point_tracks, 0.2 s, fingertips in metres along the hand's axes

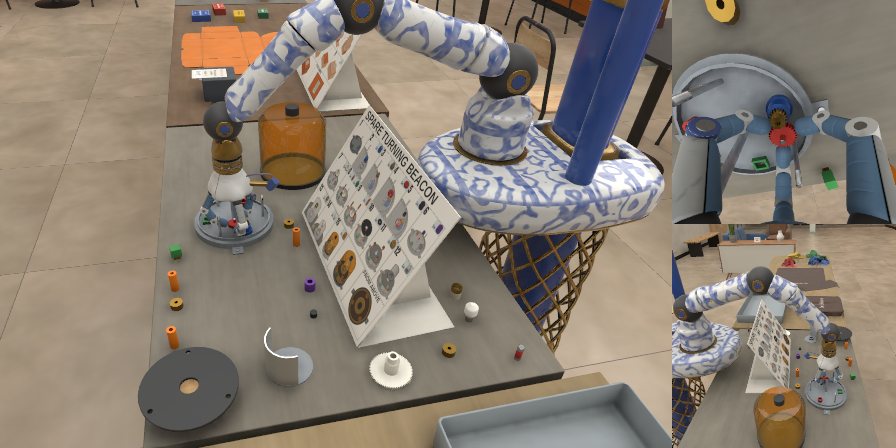R -224 6 1127, -3 80 60, -52 50 -69, 29, tips 0 -24 133, 19 11 133, -19 10 132. Base. Camera 722, 4 -80 -60
0: (228.5, 179.2, 1.055)
1: (240.7, 220.0, 1.144)
2: (226.1, 231.1, 1.110)
3 thumb: (0.000, -0.024, 0.133)
4 index: (0.019, 0.011, 0.133)
5 middle: (-0.019, 0.010, 0.132)
base: (0.000, 0.000, 0.000)

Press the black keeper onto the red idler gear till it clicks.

0: (228.3, 177.8, 1.053)
1: (241.3, 218.3, 1.144)
2: (225.2, 230.6, 1.106)
3 thumb: (0.000, -0.025, 0.133)
4 index: (0.021, 0.012, 0.133)
5 middle: (-0.021, 0.012, 0.132)
